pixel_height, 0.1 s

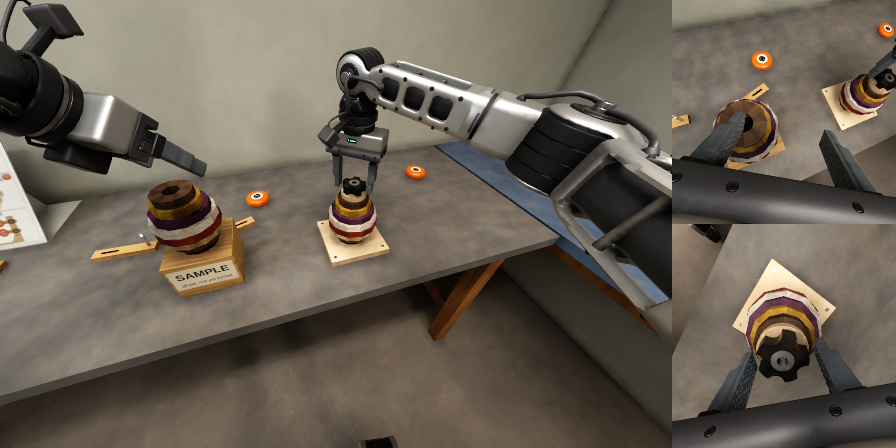R 39 286 437, 0 100 1, -91 0 42, 62. L -238 165 305, 17 77 62, 96 0 -26, 82. Base. Head -6 43. Camera 462, 0 68 73, 100 0 0

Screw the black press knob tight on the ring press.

R352183175500447500500 B500500500
